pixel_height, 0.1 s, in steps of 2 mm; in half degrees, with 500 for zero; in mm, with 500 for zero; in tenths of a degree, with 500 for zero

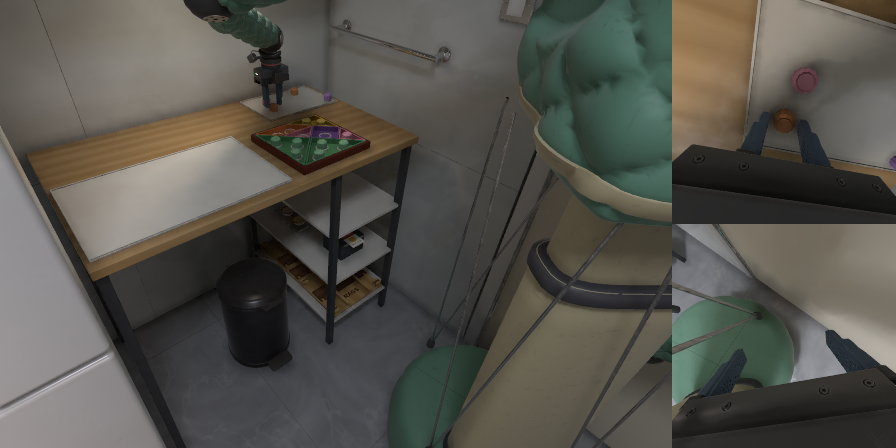R 765 956 635, -1 92 40, 100 1 -1, 110. L -198 519 1332, 0 100 0, 74 0 67, 40. Base. Camera 1405, 2 62 79, 100 -4 0

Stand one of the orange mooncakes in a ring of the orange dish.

R593358224 L272102443500500500491 B500500500
